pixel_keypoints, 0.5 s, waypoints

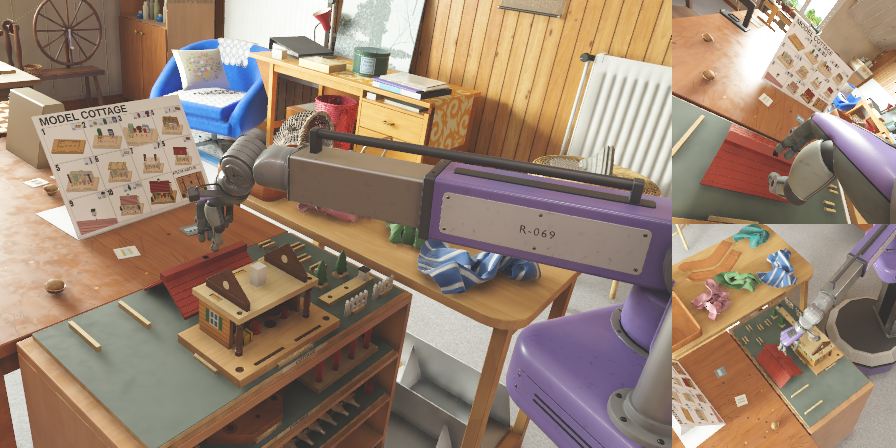R -244 31 1121, -10 89 44, -55 -42 72, 28, tips 15 26 122, 24 69 123, 6 69 123, -9 31 78, -18 32 70. Base. Camera 692, 10 -90 -43

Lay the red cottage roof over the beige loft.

R371448554377534557364523545t500500500i500500500m500501500r500500499l500500501 B500500500
